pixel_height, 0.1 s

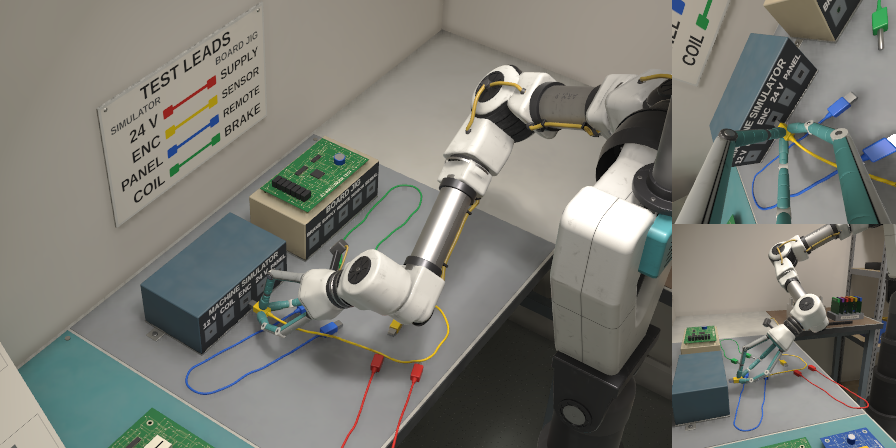R -104 1359 1317, -61 66 44, 53 75 -38, 6, tips 0 -3 196, 11 6 199, -11 6 199. Base. Camera 1407, 1 66 75, 100 -1 0

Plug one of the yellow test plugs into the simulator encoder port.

R264307049500500500513t500502500i465492484m534492484 B500500500
